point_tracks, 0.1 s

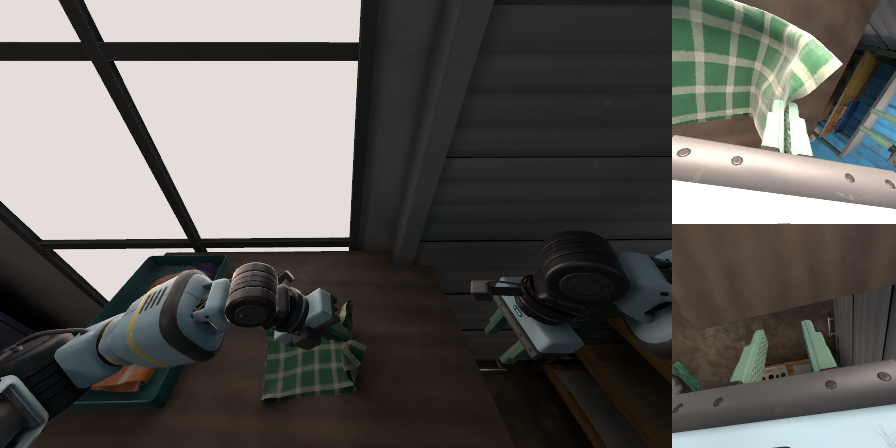R 301 217 409, -1 79 62, -1 -62 79, 40. L 8 220 447, 63 56 54, 76 -57 -31, 4. Base. Head 0 38. Camera 554, 0 -79 -61
0: (537.3, 305.0, 0.335)
1: (510.0, 359.9, 0.386)
2: (490.8, 325.9, 0.433)
10: (295.6, 313.0, 0.382)
11: (343.8, 330.9, 0.444)
12: (334.7, 335.7, 0.451)
base: (0.000, 0.000, 0.000)
head: (0.002, 0.662)

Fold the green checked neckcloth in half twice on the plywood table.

0: (537.3, 305.2, 0.335)
1: (510.2, 360.1, 0.386)
2: (490.9, 326.0, 0.433)
10: (262.9, 323.2, 0.386)
11: (321.2, 334.9, 0.440)
12: (315.0, 339.5, 0.448)
